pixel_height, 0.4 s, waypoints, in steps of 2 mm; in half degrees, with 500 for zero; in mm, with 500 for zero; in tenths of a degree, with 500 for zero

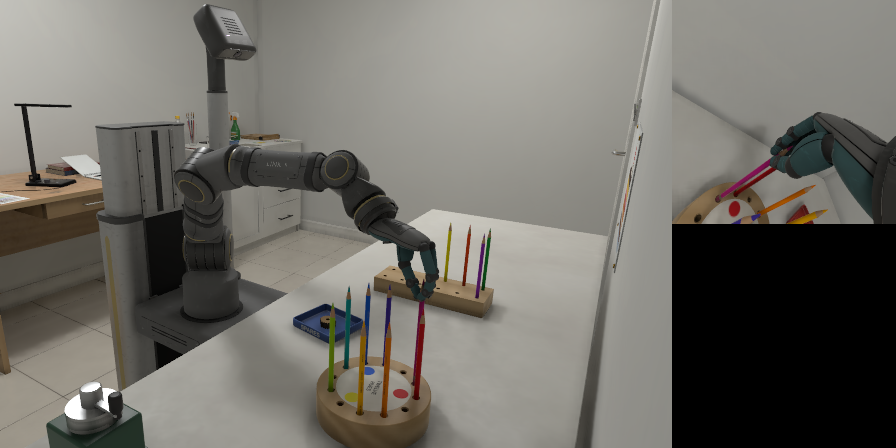R 129 281 630, 20 95 -23, 60 -31 -74, 0, tips 13 33 104, 20 44 105, 5 47 105. Base. Camera 1252, 1 28 96, 100 -3 0

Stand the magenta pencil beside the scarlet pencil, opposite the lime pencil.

R420292485500500500501t500503499i499499499m500498499 B500500500
